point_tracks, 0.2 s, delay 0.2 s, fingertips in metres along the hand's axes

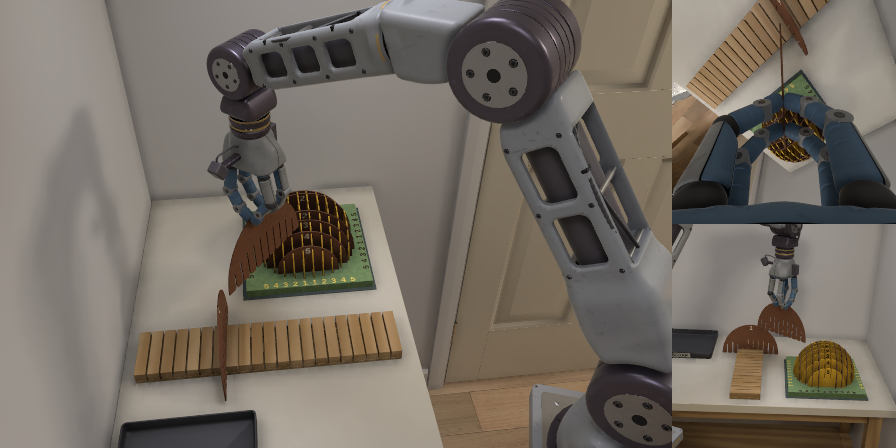R -124 -23 1020, 0 77 64, -86 -33 40, 0, tips 18 -7 146, 18 6 146, -18 6 146, -18 -7 146. Base. Camera 854, 0 -77 -64
0: (251.6, 145.2, 0.943)
1: (262.9, 210.4, 1.016)
2: (252.8, 206.4, 1.024)
3 thumb: (0.018, -0.007, 0.146)
4 index: (0.018, 0.006, 0.146)
5 middle: (-0.018, 0.006, 0.146)
6 ring: (-0.018, -0.007, 0.146)
base: (0.000, 0.000, 0.000)

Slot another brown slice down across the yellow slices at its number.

0: (268.2, 110.8, 0.970)
1: (276.9, 177.3, 1.042)
2: (269.4, 172.0, 1.053)
3 thumb: (0.018, 0.002, 0.141)
4 index: (0.018, -0.008, 0.138)
5 middle: (-0.018, -0.008, 0.139)
6 ring: (-0.018, 0.008, 0.139)
